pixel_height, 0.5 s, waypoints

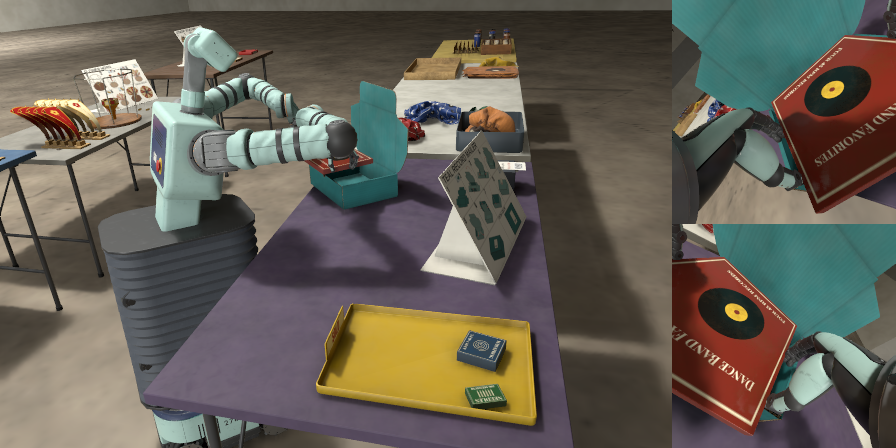R -18 572 1631, -3 100 6, 93 0 36, 51, tips 8 9 104, 15 72 105, 3 73 105. L -99 571 1801, 4 100 -6, -86 0 -51, 52, tips 8 -8 104, 15 -72 105, 4 -73 105. Base. Camera 698, -3 43 90, 100 6 0

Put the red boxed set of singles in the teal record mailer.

R348166119501501500503t505497500i503501500m500500500 L325152120500502500503t505502501i503500500m500500500
